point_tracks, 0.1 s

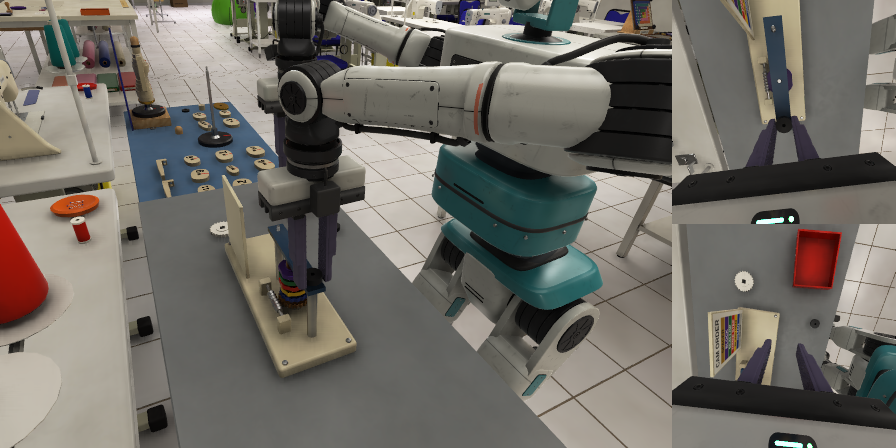R -73 -108 804, -3 84 53, 90 -21 38, 47. L -34 72 602, -3 85 53, 88 -23 42, 28. Base. Camera 532, 4 -84 -54
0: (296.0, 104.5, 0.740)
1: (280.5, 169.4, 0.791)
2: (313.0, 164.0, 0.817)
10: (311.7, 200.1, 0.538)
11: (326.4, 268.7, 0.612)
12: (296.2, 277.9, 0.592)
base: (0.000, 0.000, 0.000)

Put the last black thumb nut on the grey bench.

0: (295.9, 104.4, 0.740)
1: (280.5, 169.3, 0.791)
2: (313.0, 164.0, 0.817)
10: (311.7, 200.1, 0.538)
11: (317.9, 271.2, 0.606)
12: (305.1, 275.3, 0.597)
